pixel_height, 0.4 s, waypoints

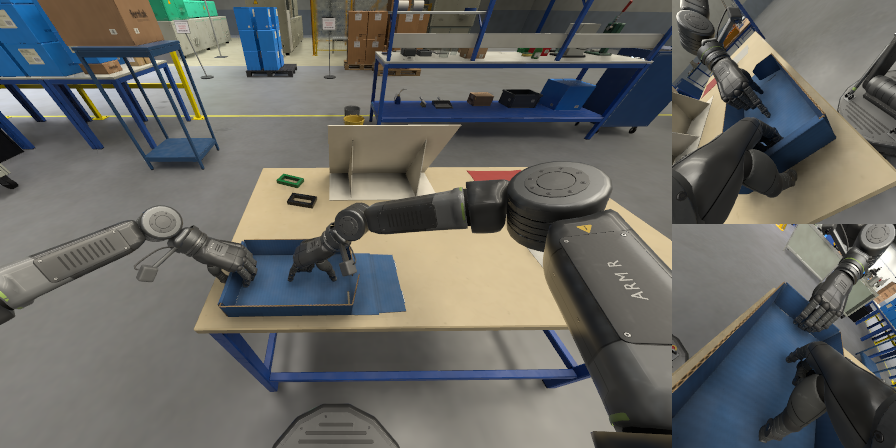R -66 519 328, -1 100 0, -100 -1 -1, 71, tips 15 -13 122, 15 102 125, 6 44 74, -10 40 66, -21 39 60. L -254 513 313, 0 100 0, -100 0 -1, 25, tips 15 -27 124, 21 -67 125, 5 -67 125, -12 -67 122, -27 -69 110. Base. Head 0 39. Camera 532, 0 70 72, 100 0 0

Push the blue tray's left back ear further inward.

R311280001500500499485t499505501i501489503m500500501r500500500l499501499 L236280023500500500496t500497499i500502500m500501500r500504500l500504500 B500500500
